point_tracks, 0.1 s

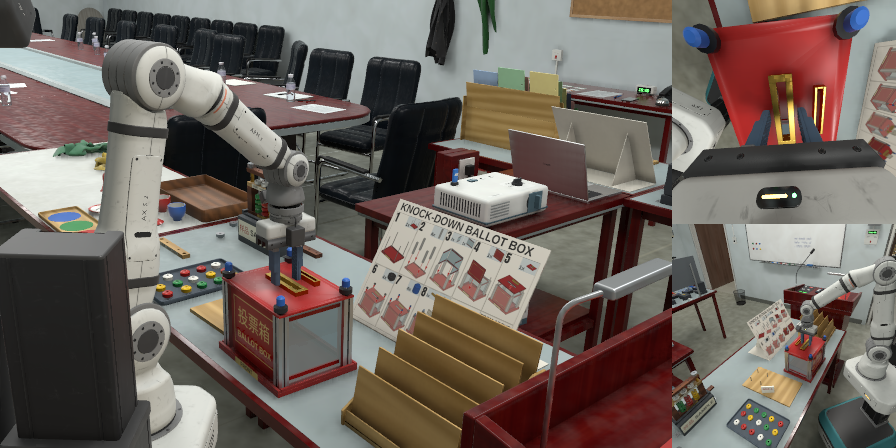R -100 104 1442, -2 95 32, 81 -17 56, 38. Base. Camera 755, 2 -95 -32
0: (284.9, 218.2, 1.404)
1: (272.6, 278.2, 1.426)
2: (297.2, 272.0, 1.459)
base: (0.000, 0.000, 0.000)

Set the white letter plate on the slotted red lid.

0: (284.3, 206.4, 1.399)
1: (271.6, 266.6, 1.422)
2: (297.0, 261.1, 1.453)
